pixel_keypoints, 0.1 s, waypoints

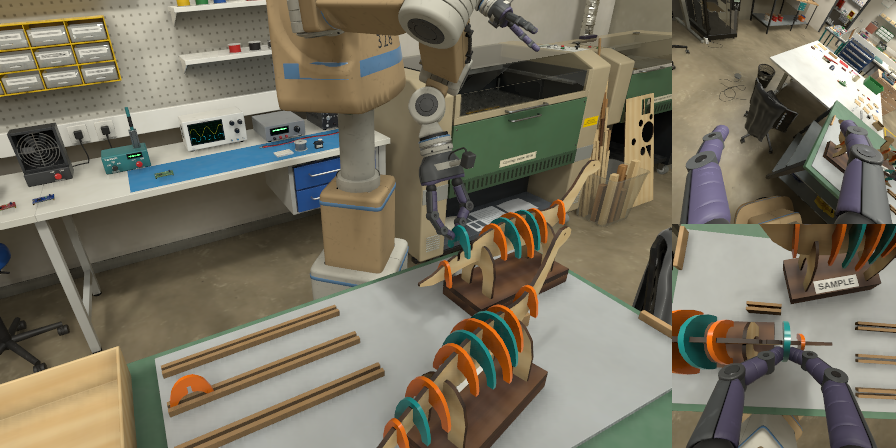R 222 13 836, 23 97 7, -89 24 -39, 0, tips 0 -6 145, 0 9 146. L 541 -506 1216, 64 71 -29, -45 4 -89, 126, tips 0 75 146, 0 -74 147. Base. Camera 619, -6 -87 -49

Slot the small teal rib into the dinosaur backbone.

R602430511620519513610524510t500522486i500466477 L663185499694209499697236499 B500500501
